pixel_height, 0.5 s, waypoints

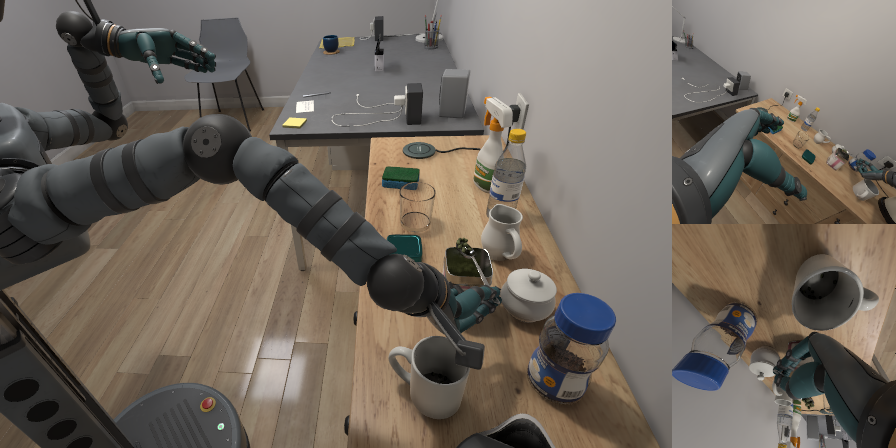R 196 458 400, 85 15 51, -19 98 3, 0, tips 16 40 124, 24 51 126, 7 52 125, -10 43 56, -22 42 51. L -310 208 801, 67 49 -56, -67 6 -74, 96, tips 15 12 123, 21 -106 124, 4 -106 125, -13 -107 122, -28 -104 102. Camera 590, -4 61 79, 100 7 0

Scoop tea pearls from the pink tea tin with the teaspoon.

R489294139506504500500t502514495i499493497m499494497r500499500l500500500 L184066382500500500500
